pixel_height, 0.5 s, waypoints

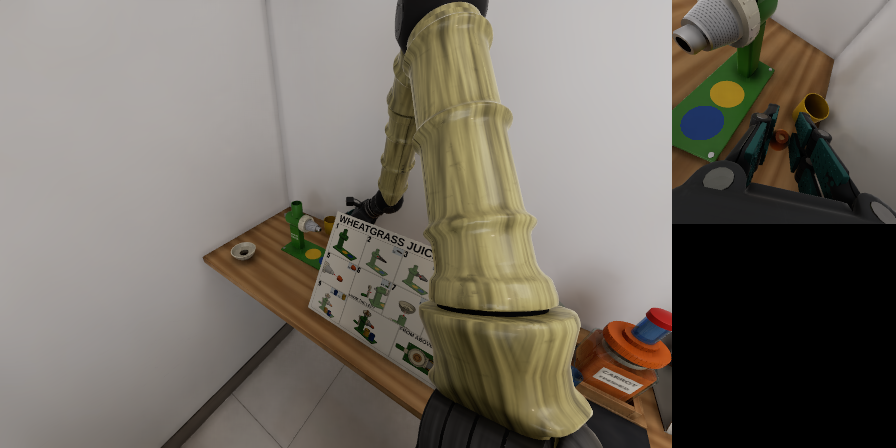R 24 537 778, -60 69 40, 44 -14 89, 25. Base. Head -39 34. Camera 636, 0 56 83, 100 0 0

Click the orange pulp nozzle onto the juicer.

R339220135538448486475 B500500500 E500500
